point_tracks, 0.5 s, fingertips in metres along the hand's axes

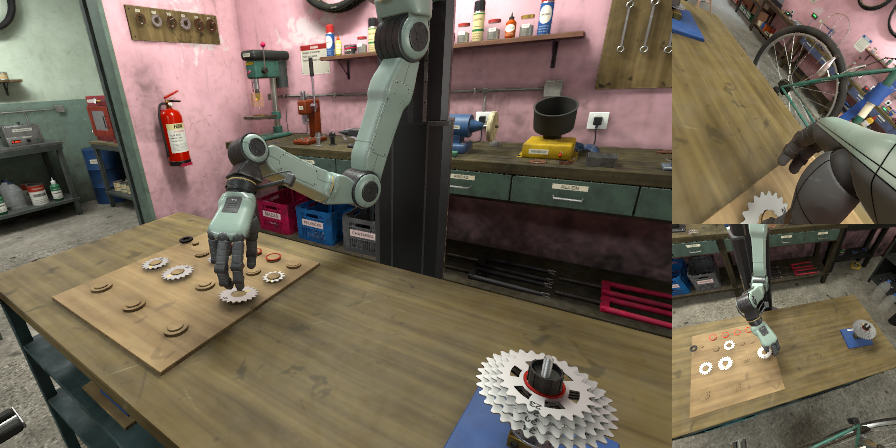R -195 99 764, 0 94 35, -16 34 -92, 70, tips 19 12 149, 31 101 150, 8 102 150, -13 48 80. Base. Camera 450, -5 -93 -37
0: (237.0, 216.5, 0.722)
1: (250.4, 260.8, 0.806)
2: (233.1, 280.8, 0.722)
3 thumb: (0.019, 0.012, 0.149)
4 index: (0.031, 0.101, 0.150)
5 middle: (0.008, 0.102, 0.150)
6 ring: (-0.013, 0.048, 0.080)
base: (0.000, 0.000, 0.000)

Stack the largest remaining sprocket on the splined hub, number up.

0: (234.2, 215.6, 0.748)
1: (234.3, 261.6, 0.822)
2: (240.2, 277.9, 0.742)
3 thumb: (0.019, 0.011, 0.149)
5 middle: (0.008, 0.101, 0.150)
6 ring: (-0.014, 0.048, 0.080)
